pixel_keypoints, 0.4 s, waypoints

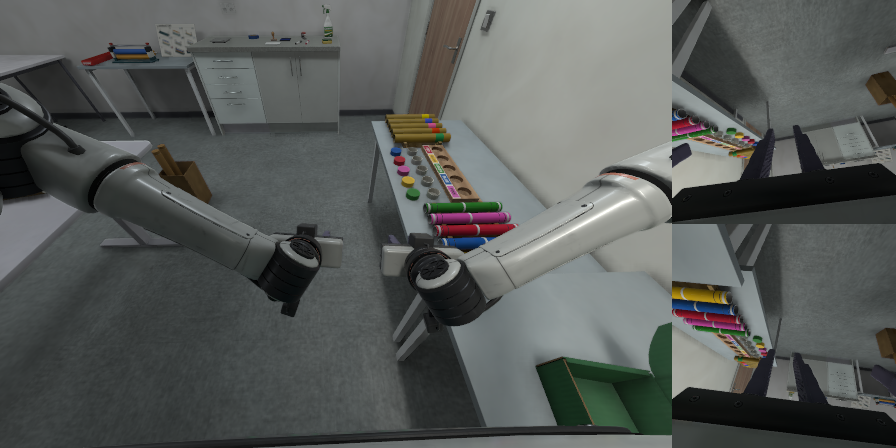R 153 40 526, 7 -16 98, -100 -3 6, 34. L -45 28 543, 6 -13 99, -100 -7 5, 34. Base. Camera 570, 0 -68 -74

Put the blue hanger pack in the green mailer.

R578546499576525499552523499 L472532499469515499492517499 B375499504
